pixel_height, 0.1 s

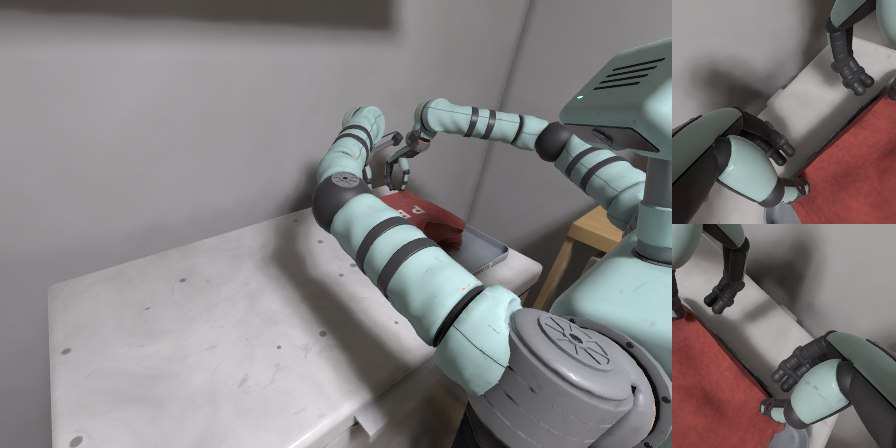R 184 372 829, 6 93 -35, -66 30 69, 18, tips 13 24 104, 18 55 105, 3 55 105. L 91 371 767, 32 93 -16, 44 -30 -85, 25, tips 12 -21 105, 18 -58 105, 3 -58 105. Base. Camera 447, 2 51 86, 100 -5 0

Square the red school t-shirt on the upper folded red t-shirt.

R397182086499500499508t500494500i500505500m500505500 L364190086498500499508t500506500i500494500m500494500 B500500500
